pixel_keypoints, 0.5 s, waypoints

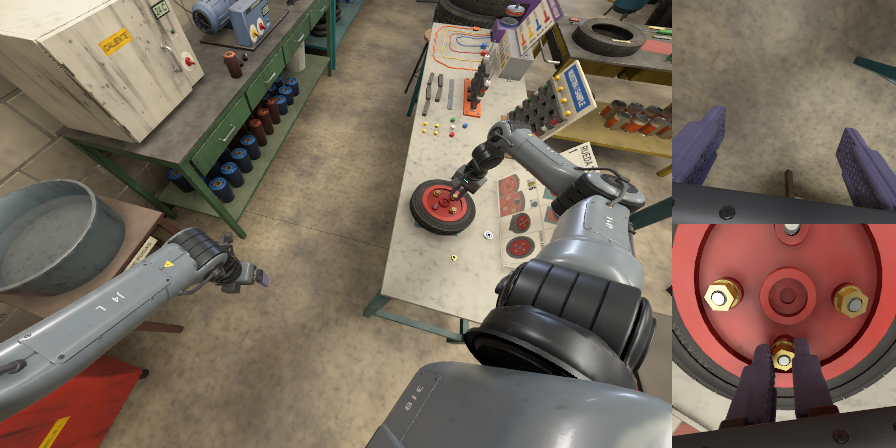R 472 -114 882, 0 47 88, -66 -66 36, 19. L -257 170 655, 3 45 89, 100 -3 -1, 94. Base. Camera 818, 0 -47 -88

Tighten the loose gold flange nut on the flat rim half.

R634425498624459501612452497 L393569500 B500500500
